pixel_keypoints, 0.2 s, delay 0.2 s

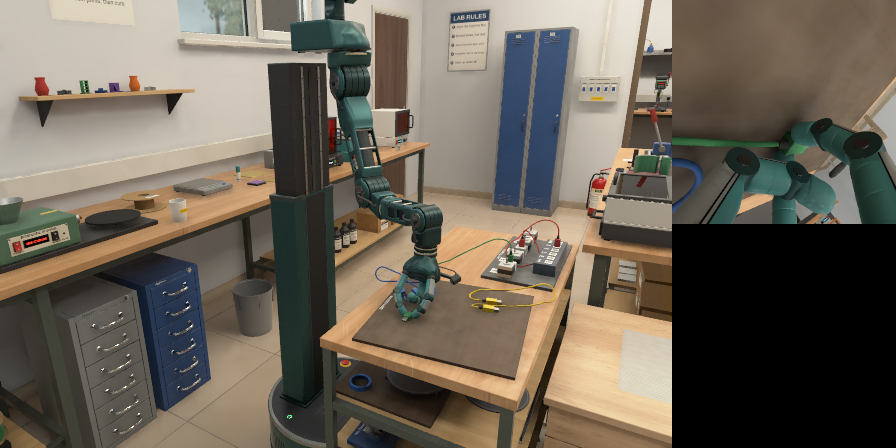R 189 223 1190, -30 90 -30, -40 -41 -82, 23, tips 0 27 110, 14 8 152, -14 8 152. Base. Camera 593, -2 -95 -30

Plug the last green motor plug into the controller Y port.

R596550472588621474585618484t500500500i485491492m516490490 B500500500
